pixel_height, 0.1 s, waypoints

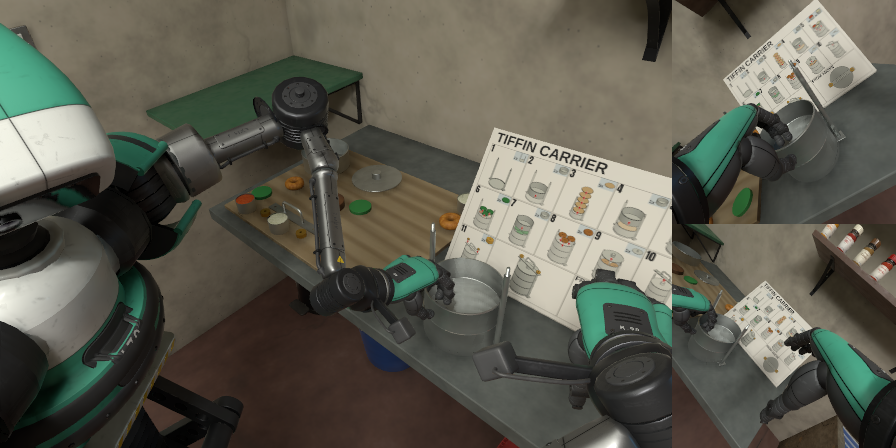R 222 428 320, 14 92 36, 34 -39 86, 96, tips 15 -12 123, 21 106 124, 4 106 125, -13 107 122, -28 104 102. L 107 594 540, 36 91 21, -72 41 -56, 20, tips 15 -29 124, 23 -65 125, 6 -64 125, -10 -40 66, -22 -39 59. Base. Camera 706, -6 60 80, 99 10 0

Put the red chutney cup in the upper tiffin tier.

R581343277500501501500t500500500i500500500r500500500 L435285156500500500501t500500500i500499500m500499500r500500500l500500500 B500500500
